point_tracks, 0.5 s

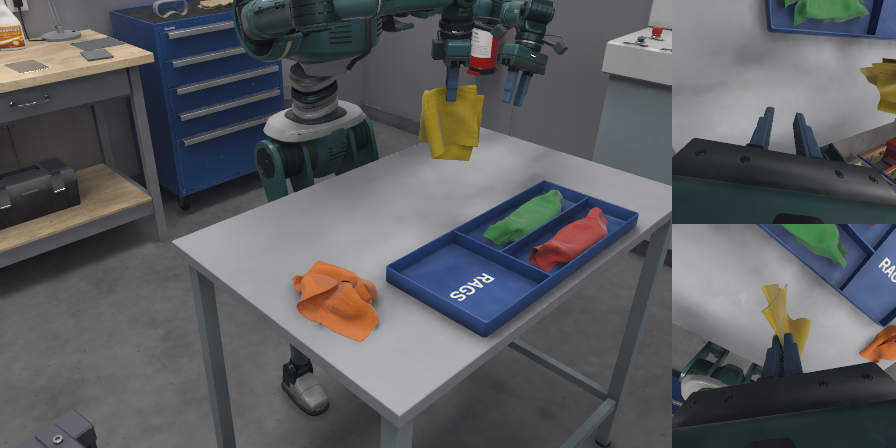R 241 -272 1289, 1 86 50, -2 50 -86, 3. L 428 -301 1484, -23 96 19, -85 -10 -52, 28. Base. Camera 665, -2 -87 -49
0: (454.7, 35.6, 1.229)
1: (449.1, 91.9, 1.299)
2: (450.6, 95.5, 1.279)
10: (525.9, 48.7, 1.461)
11: (504.9, 96.7, 1.472)
12: (518.6, 100.7, 1.497)
base: (0.000, 0.000, 0.000)

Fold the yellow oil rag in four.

0: (456.2, 22.4, 1.214)
1: (449.7, 80.4, 1.283)
2: (452.8, 83.4, 1.266)
10: (529.8, 48.0, 1.455)
11: (502.3, 92.3, 1.460)
12: (518.2, 99.8, 1.476)
